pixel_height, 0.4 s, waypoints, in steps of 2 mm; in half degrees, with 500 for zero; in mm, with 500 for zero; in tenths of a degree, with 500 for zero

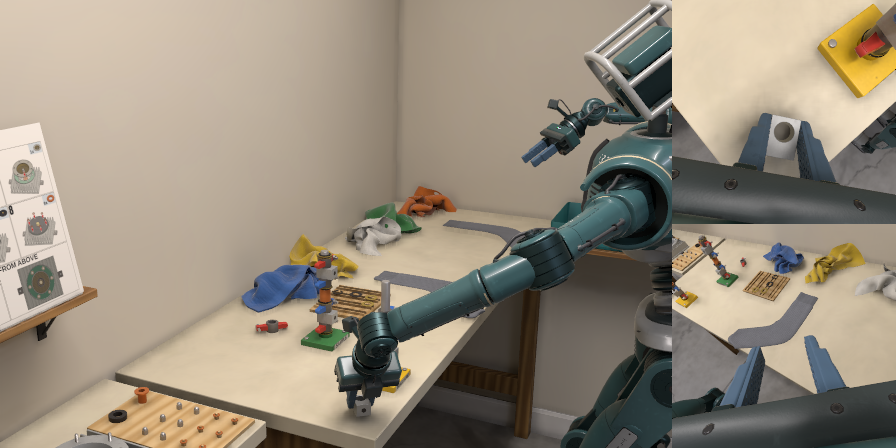R 516 458 2116, -80 57 -20, -24 1 97, 43. L 42 757 1373, -12 86 49, 97 1 23, 27. Base. Camera 1605, 0 29 96, 100 0 0

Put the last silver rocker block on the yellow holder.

R531159573 L368315501500450500495 B500500500
